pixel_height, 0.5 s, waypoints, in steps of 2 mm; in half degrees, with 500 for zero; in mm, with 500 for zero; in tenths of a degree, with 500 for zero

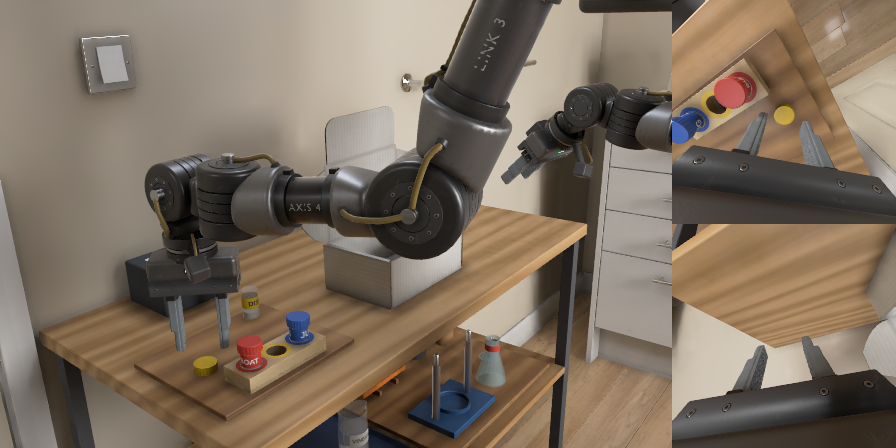R 343 327 1236, -44 71 56, -78 0 -62, 49. L -194 409 766, 0 100 0, -100 0 -6, 46. Base. Camera 1265, -1 32 95, 100 4 0

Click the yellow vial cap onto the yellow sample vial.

R516173469 L204360411501500499500 B500500500
